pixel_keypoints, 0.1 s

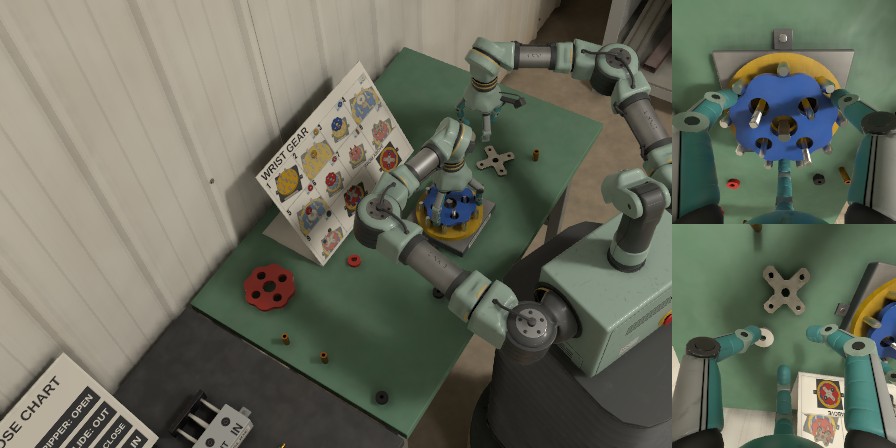R 363 -246 2001, 10 56 83, -81 53 -25, 59, tips 0 -38 147, 32 18 147, -32 19 147. L 281 -57 1951, 11 55 83, 99 0 -14, 116, tips 0 66 148, 57 -33 148, -59 -33 147. Base. Camera 1676, -11 -56 -82

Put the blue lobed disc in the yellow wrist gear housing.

R645303500656339500630365499t500500500i500500500m500500500 L613421503638466503588466502t500485501i479509501m523512501 B500500500
